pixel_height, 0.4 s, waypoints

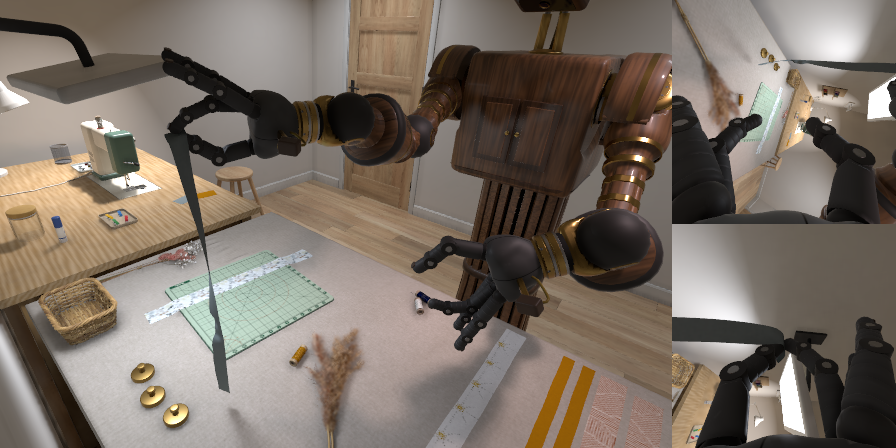R -192 117 481, -92 1 -38, 6 -98 -17, 0, tips 0 -9 146, 23 85 142, 0 6 149, -23 86 142. L 151 329 451, -87 46 18, -45 -89 10, 51, tips 0 35 145, 23 -101 131, 0 -33 146, -23 -103 129. Camera 687, 1 46 89, 100 -3 0

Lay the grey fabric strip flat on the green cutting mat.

R184132568500502500501t500513495i500500500m500478488r500500500 L436285358499500499501t500501500i500498498m500500500r500500500
